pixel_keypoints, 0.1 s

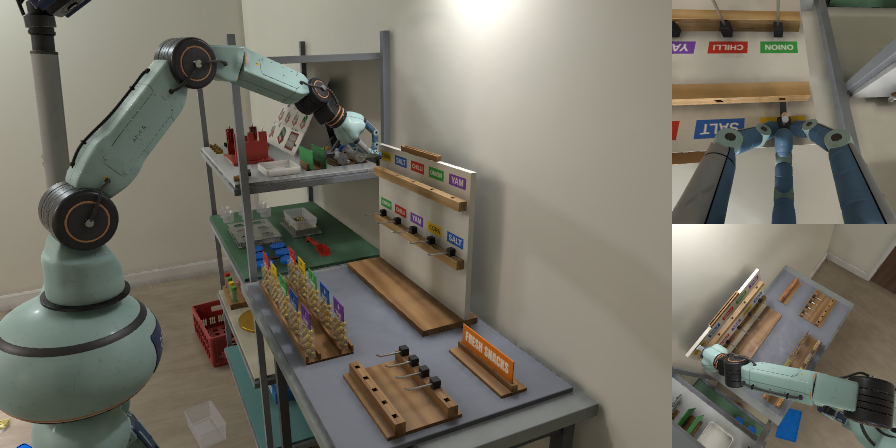R 114 -206 1435, 70 48 53, -7 -69 72, 11, tips 0 -15 147, 14 9 147, 8 -5 130. Base. Camera 636, -4 -95 -31

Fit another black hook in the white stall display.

R510353500540392503539387497t500506497i495493497m500500500 B500500500
